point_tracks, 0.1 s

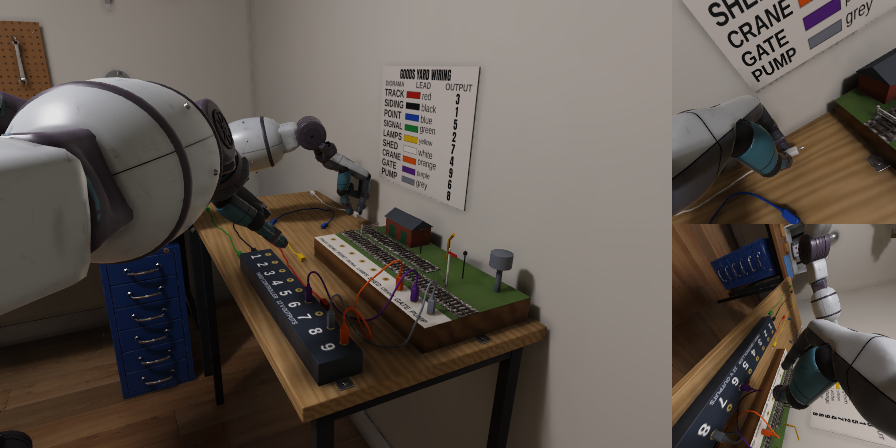R -108 16 747, 59 61 52, -44 -30 85, 17, tips 21 32 153, 23 84 155, 9 54 93. L 53 -45 1294, 4 97 24, -92 12 -36, 0, tips 21 -45 153, 24 -71 155, 9 -54 80. Base. Camera 445, 1 -94 -33
0: (218.5, 185.6, 0.684)
1: (274.4, 235.9, 0.732)
2: (267.4, 228.9, 0.763)
3: (0.021, 0.032, 0.153)
4: (0.023, 0.084, 0.155)
5: (0.009, 0.054, 0.093)
10: (352.3, 166.4, 1.265)
11: (350.2, 208.0, 1.290)
12: (356.5, 207.3, 1.298)
13: (0.021, -0.045, 0.153)
14: (0.024, -0.071, 0.155)
15: (0.009, -0.054, 0.080)
base: (0.000, 0.000, 0.000)

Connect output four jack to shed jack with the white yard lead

0: (218.3, 185.6, 0.685)
1: (274.1, 235.9, 0.732)
2: (267.1, 228.9, 0.763)
3: (0.021, 0.031, 0.153)
4: (0.022, 0.085, 0.155)
10: (340.4, 156.4, 1.245)
11: (341.7, 199.3, 1.261)
12: (348.0, 198.3, 1.269)
13: (0.023, -0.059, 0.149)
14: (0.027, -0.055, 0.150)
15: (0.009, -0.055, 0.079)
